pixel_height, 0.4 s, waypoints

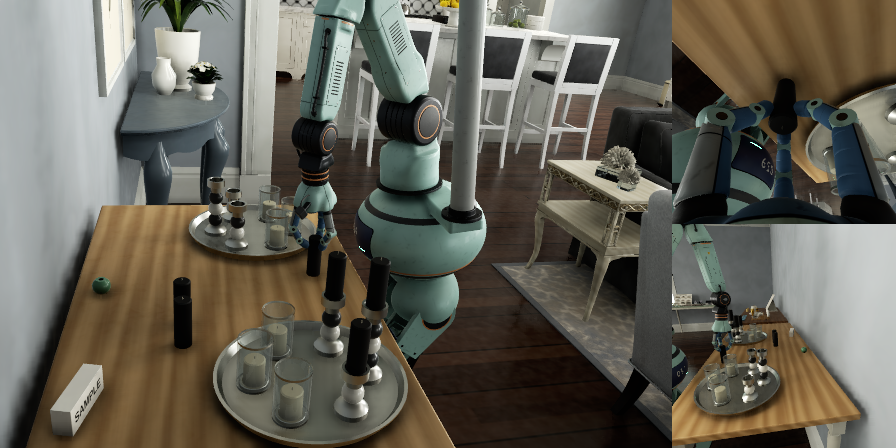R 4 566 1226, 8 99 8, -68 -1 73, 27, tips 0 -22 146, 18 10 146, -18 10 146. Base. Camera 650, 4 39 92, 100 -9 0

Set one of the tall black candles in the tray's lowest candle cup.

R315235097500495500485t500509496i490494495m511494495 B499500500
